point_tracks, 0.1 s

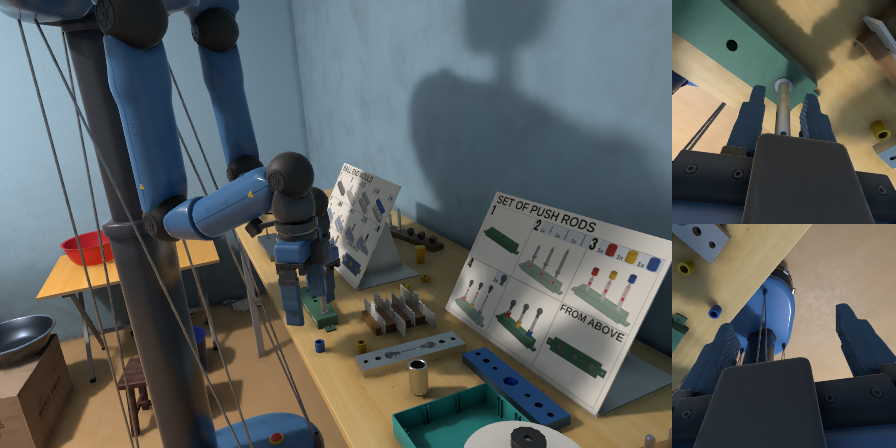R -51 135 825, 10 95 30, -30 32 -90, 94. L -33 166 1131, 10 95 31, 76 13 -64, 36. Base. Camera 573, -10 -95 -31
0: (297.1, 236.2, 0.789)
1: (316.7, 287.4, 0.876)
2: (292.8, 318.5, 0.774)
10: (315.3, 246.0, 1.094)
11: (329.9, 296.3, 1.113)
12: (312.2, 291.0, 1.149)
base: (0.000, 0.000, 0.000)

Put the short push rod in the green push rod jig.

0: (297.1, 236.1, 0.789)
1: (316.7, 287.3, 0.876)
2: (292.8, 318.4, 0.774)
10: (315.0, 244.7, 1.094)
11: (329.7, 295.0, 1.113)
12: (312.0, 289.8, 1.148)
